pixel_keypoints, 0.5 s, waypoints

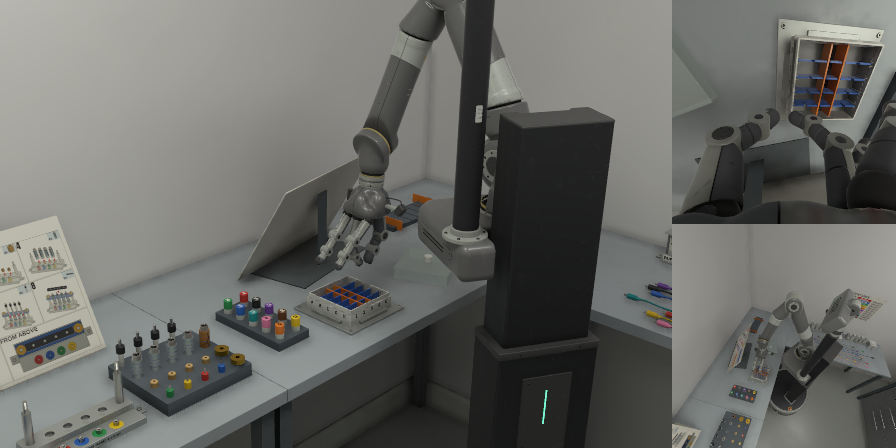R 66 76 2174, -9 95 30, -68 16 -72, 11, tips 0 -18 176, 30 124 157, 0 16 178, -30 119 162. Camera 976, 1 -93 -37

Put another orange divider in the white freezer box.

R560436576560502576550506574t500500500i500501499m500500500r500506495
